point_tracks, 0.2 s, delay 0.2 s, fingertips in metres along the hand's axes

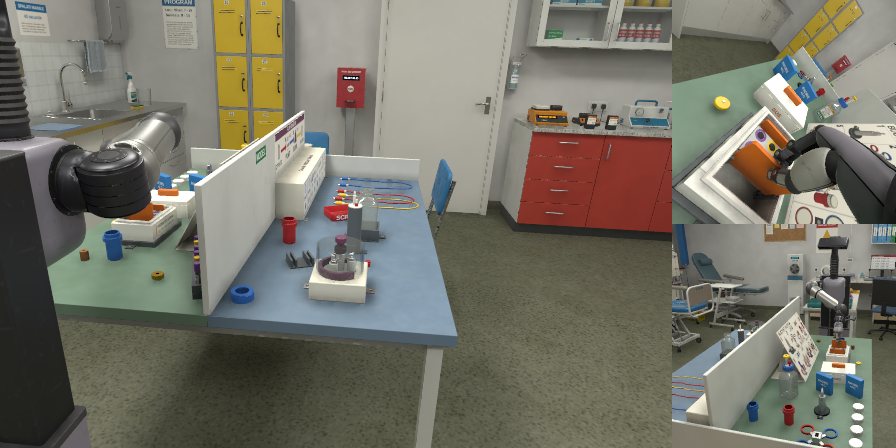R -592 -62 1410, -2 94 35, 17 -34 92, 0, tips 13 32 105, 21 44 106, 6 45 105, -8 32 50. Base. Camera 560, 3 -94 -34
0: (132.2, 163.1, 1.368)
1: (135.4, 203.5, 1.401)
2: (139.2, 201.5, 1.419)
3 thumb: (0.013, 0.032, 0.105)
4 index: (0.021, 0.044, 0.106)
5 middle: (0.006, 0.045, 0.105)
6 ring: (-0.008, 0.032, 0.050)
base: (0.000, 0.000, 0.000)

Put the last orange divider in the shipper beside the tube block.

0: (132.6, 167.2, 1.372)
1: (135.9, 207.4, 1.405)
2: (139.6, 205.3, 1.423)
3 thumb: (0.015, 0.047, 0.099)
4 index: (0.018, 0.036, 0.103)
5 middle: (0.005, 0.039, 0.102)
